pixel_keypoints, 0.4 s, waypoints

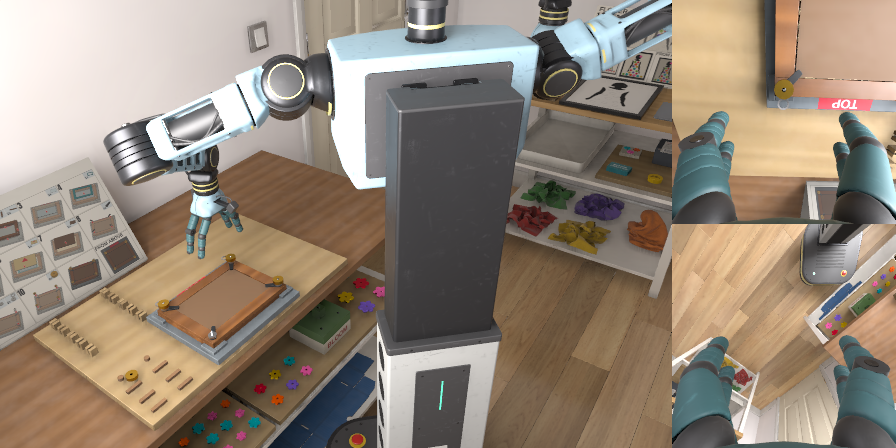R 481 -331 1340, 4 84 55, -99 11 -10, 112, tips 19 -66 131, 19 66 131, -19 66 131, -19 -66 131. L -294 33 1408, 4 84 55, -57 47 -67, 112, tips 19 66 131, 19 -66 131, -19 -66 131, -19 66 131. Base. Camera 904, -4 -83 -55

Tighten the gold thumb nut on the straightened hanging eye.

R713208500t500500500i500500500m500500500r500500500 L374461494371544495392506494t500486500i500514500m500515500r500485500 B500500500
